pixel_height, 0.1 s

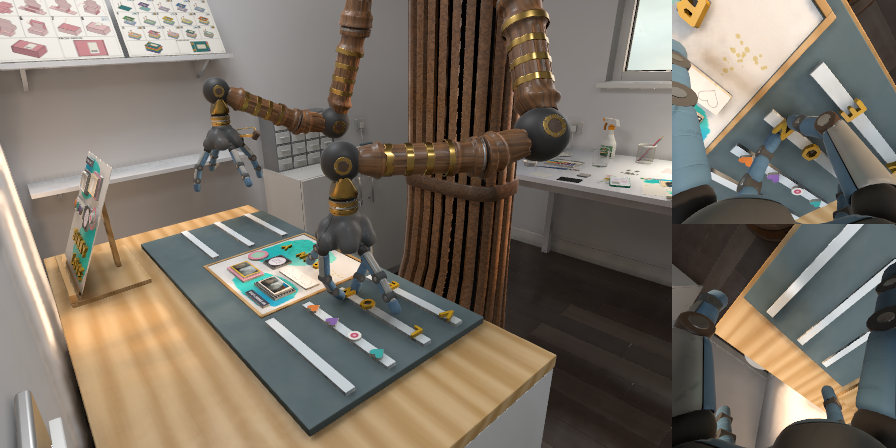R -373 349 1355, 0 100 0, -79 0 -61, 195, tips 0 -110 179, 146 0 158, 0 109 178, -146 0 158. L -1 468 813, 0 100 0, 80 0 61, 20, tips 0 19 180, 145 0 158, 0 -20 180, -145 0 157. Base. Camera 505, -2 36 93, 100 6 0

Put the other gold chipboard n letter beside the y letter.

R229179156t500500500i499500500r500500500 L347287038500500500485t500499498i493500506m500503497r504500504 B500500500
